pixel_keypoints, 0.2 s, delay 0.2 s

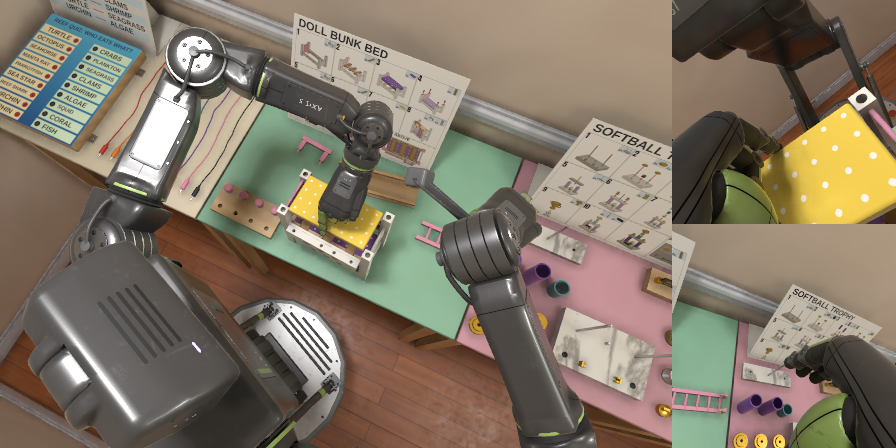R 216 8 651, 1 31 95, 75 -63 20, 96, tips 15 -12 123, 21 106 124, 4 106 125, -13 107 122, -28 104 102. L -1 -26 886, 1 31 95, 49 -83 27, 61, tips 15 5 125, 15 -97 126, 6 -45 63, -10 -43 55, -22 -42 50. Base. Camera 1829, -1 -31 -95

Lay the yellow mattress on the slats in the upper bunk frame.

R672463500 L498462564506473553491511559t501486502i500510502m500501501r500500500l500500500 B500500500
